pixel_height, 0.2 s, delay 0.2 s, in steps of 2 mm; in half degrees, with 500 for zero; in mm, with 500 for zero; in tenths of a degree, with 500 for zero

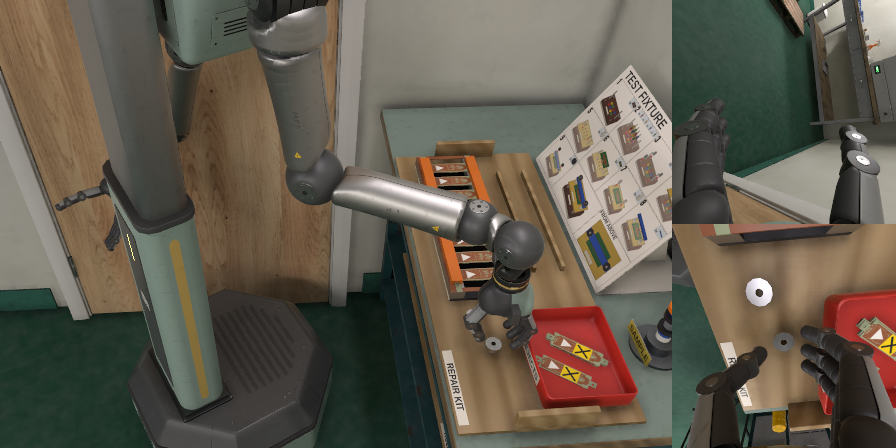R 319 1008 723, 5 100 -1, 100 -4 8, 38, tips 0 -29 145, 23 27 147, 0 27 147, -23 27 147. L -564 1190 1151, -64 47 -60, -63 -77 7, 126, tips 0 76 145, 23 -74 147, 0 -74 147, -23 -74 147. Base. Camera 1845, 2 71 70, 100 -3 0

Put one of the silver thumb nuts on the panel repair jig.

R495335414500500500501t500499500i500499500m500499500r500500500 L087223328 B500500500
